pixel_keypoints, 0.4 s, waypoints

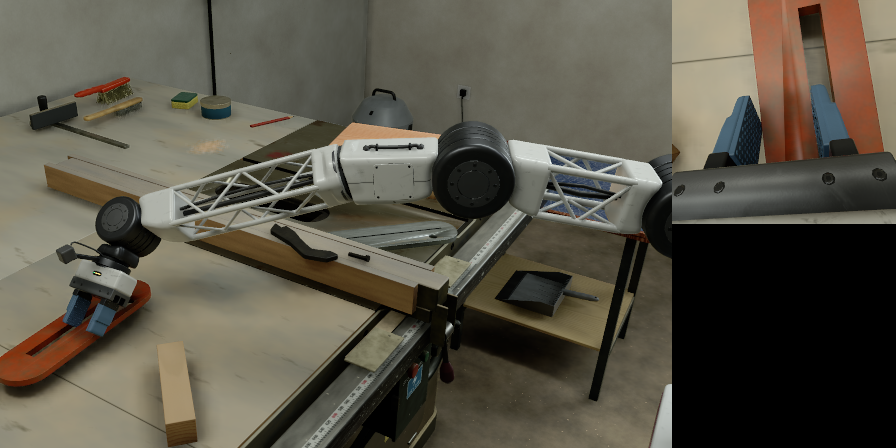R -444 176 1266, -34 90 -27, -89 -22 40, 45. Camera 1672, 2 -89 -46

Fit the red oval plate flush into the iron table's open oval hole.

R279479474260577475237565473
